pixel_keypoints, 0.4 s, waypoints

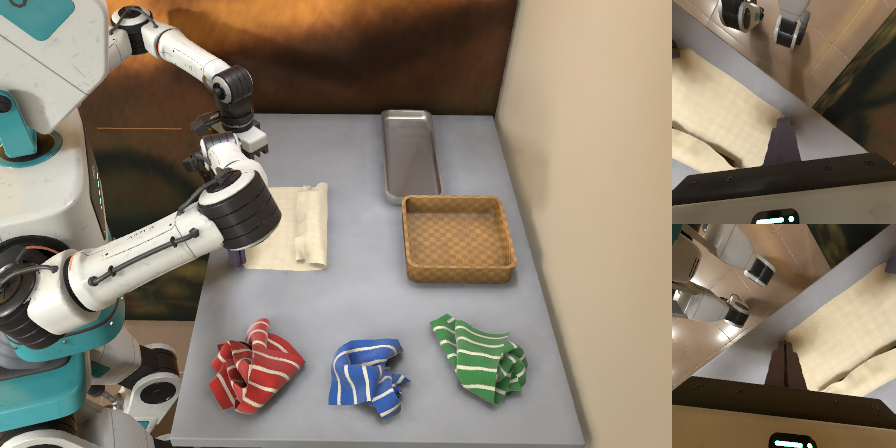R -193 67 1279, 0 73 68, 71 -48 51, 2. L -198 -79 1434, 0 73 68, -70 -49 52, 0. Base. Camera 938, 0 -73 -68

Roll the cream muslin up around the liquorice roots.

R395479497399550499405544496 L405375499406440498412446498
